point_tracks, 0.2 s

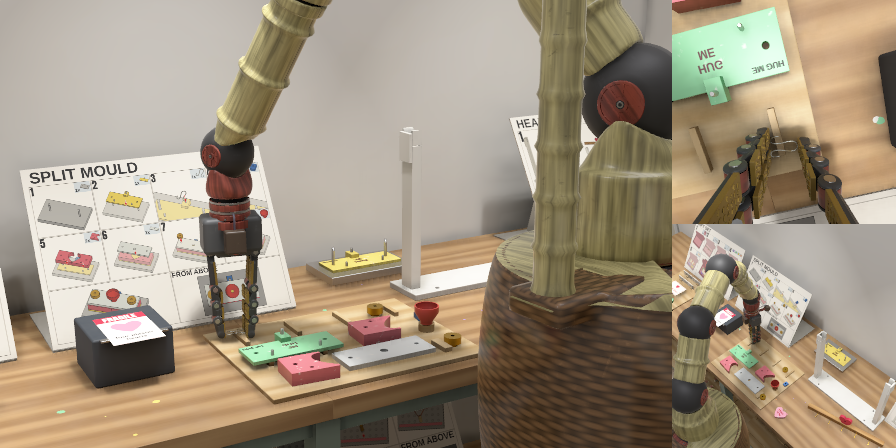R -162 158 1601, 1 97 26, -96 8 -26, 31. Camera 604, -1 -96 -26
0: (230.5, 249.8, 1.570)
1: (249.1, 320.2, 1.608)
2: (217.6, 323.6, 1.594)

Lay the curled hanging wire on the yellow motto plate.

0: (230.7, 245.6, 1.568)
1: (248.4, 316.3, 1.605)
2: (218.5, 319.5, 1.593)
